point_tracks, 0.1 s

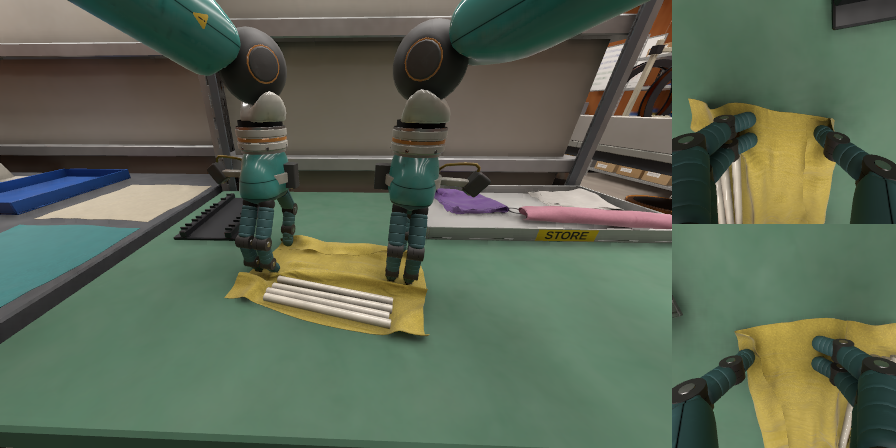R 94 48 348, 0 90 44, -24 43 -87, 56, tips 0 -38 146, 12 35 146, -12 36 147. L -90 39 367, 1 90 43, 24 -42 87, 56, tips 0 38 145, 12 -35 146, -12 -34 146. Base. Head 0 26. Camera 212, 0 -90 -44
0: (411.9, 174.6, 0.295)
1: (400.1, 242.9, 0.382)
2: (399.7, 272.1, 0.315)
3: (0.000, -0.038, 0.146)
4: (0.012, 0.035, 0.146)
5: (-0.012, 0.036, 0.147)
10: (266.0, 170.7, 0.315)
11: (286.6, 237.0, 0.401)
12: (264.0, 262.9, 0.334)
13: (0.000, 0.038, 0.145)
14: (0.012, -0.035, 0.146)
15: (-0.012, -0.034, 0.146)
base: (0.000, 0.000, 0.000)
head: (-0.002, 0.451)

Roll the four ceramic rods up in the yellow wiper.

0: (411.7, 176.7, 0.297)
1: (400.3, 242.6, 0.388)
2: (399.8, 276.4, 0.312)
3: (0.000, -0.040, 0.146)
4: (0.012, 0.045, 0.146)
5: (-0.012, 0.045, 0.146)
10: (266.1, 173.4, 0.317)
11: (288.2, 237.1, 0.408)
12: (261.9, 267.8, 0.330)
13: (0.000, 0.041, 0.145)
14: (0.012, -0.044, 0.146)
15: (-0.012, -0.046, 0.146)
